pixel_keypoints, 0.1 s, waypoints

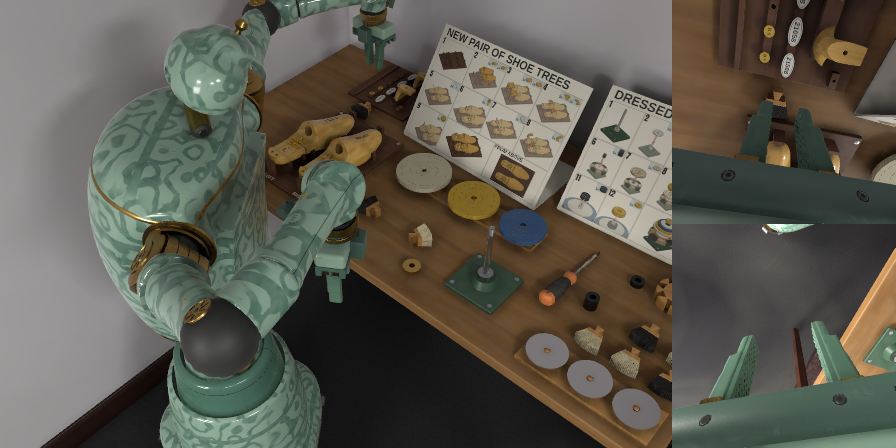R 6 94 1127, 5 70 71, 20 -70 68, 53. L 103 -434 1823, 6 71 70, 70 47 -53, 23. Base. Camera 1982, -6 -71 -71

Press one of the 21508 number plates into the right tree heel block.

R499509500498610500508560500 L542231537550293535536284536 B500500499
